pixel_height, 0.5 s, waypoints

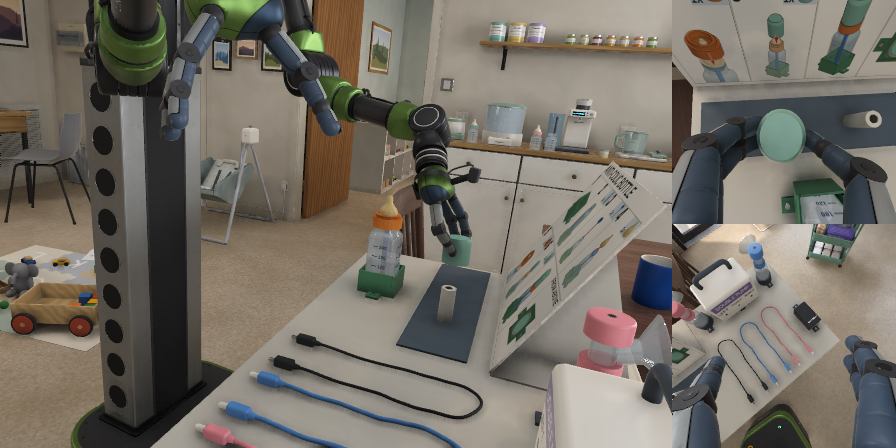R -66 35 437, 27 87 -42, -84 0 -55, 126, tips 0 -75 146, 12 74 147, -12 74 147. L 243 273 858, 39 89 -23, -51 0 -86, 39, tips 0 26 143, 12 -29 146, -12 -29 146. Camera 369, 2 28 96, 100 -7 0

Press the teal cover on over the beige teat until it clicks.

R257118333i500500500m500500500 L424178214500500500485t500470487i500528490m500528490
